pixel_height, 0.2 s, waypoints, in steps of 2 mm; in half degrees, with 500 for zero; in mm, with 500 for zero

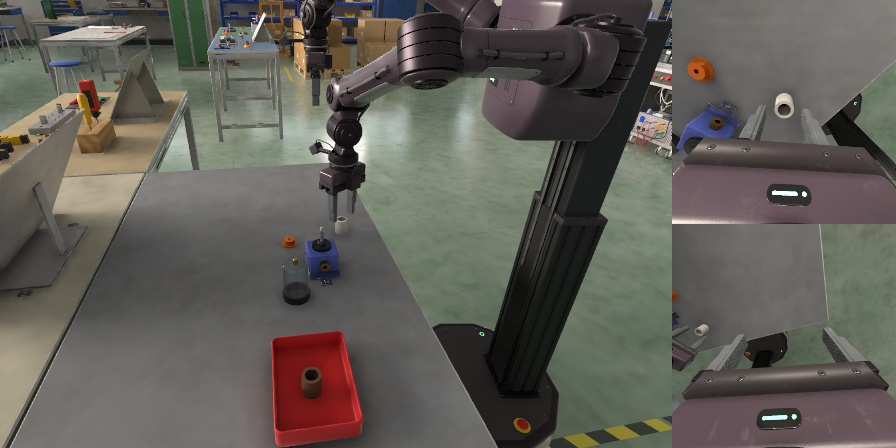R -52 276 1192, 0 100 0, -2 0 100, 110. L 24 484 880, 0 100 0, 72 0 70, 50. Camera 1400, 1 51 86, 100 -2 0

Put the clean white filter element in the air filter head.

R315095562500500500500 L341213456
